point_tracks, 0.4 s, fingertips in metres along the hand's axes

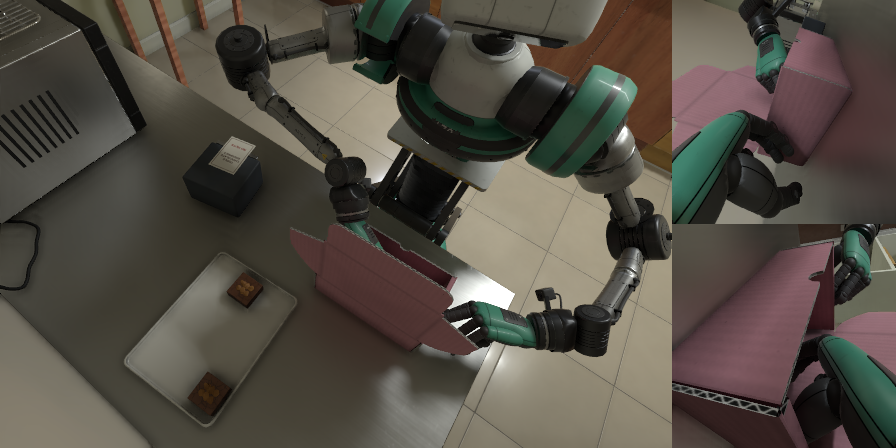R 27 122 697, -43 84 34, 83 51 -22, 44, tips 14 17 124, 23 77 125, 6 76 125, -10 41 63, -21 39 56. L 200 209 654, -69 60 40, 71 68 20, 30, tips 15 -24 124, 24 -69 125, 6 -69 125, -10 -40 66, -22 -39 60. Base. Camera 1586, 8 -51 -86
0: (378.3, 234.6, 0.656)
1: (334.9, 277.5, 0.704)
2: (363.2, 296.1, 0.690)
3 thumb: (0.014, 0.017, 0.124)
4 index: (0.023, 0.077, 0.125)
5 middle: (0.006, 0.076, 0.125)
6 ring: (-0.010, 0.041, 0.063)
7 little: (-0.021, 0.039, 0.056)
10: (505.7, 305.8, 0.606)
11: (455.7, 348.6, 0.659)
12: (437.7, 331.4, 0.649)
13 thumb: (0.015, -0.024, 0.124)
14 index: (0.024, -0.069, 0.125)
15 middle: (0.006, -0.069, 0.125)
16 ring: (-0.010, -0.040, 0.066)
17 little: (-0.022, -0.039, 0.060)
base: (0.000, 0.000, 0.000)

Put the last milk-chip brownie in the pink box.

0: (381.8, 229.0, 0.636)
1: (334.9, 272.3, 0.685)
2: (368.1, 293.9, 0.669)
3 thumb: (0.015, 0.013, 0.124)
4 index: (0.024, 0.081, 0.125)
5 middle: (0.006, 0.079, 0.125)
6 ring: (-0.010, 0.041, 0.065)
7 little: (-0.021, 0.039, 0.059)
10: (505.5, 305.8, 0.606)
11: (455.5, 348.6, 0.659)
12: (437.6, 331.5, 0.649)
17 little: (-0.021, -0.039, 0.060)
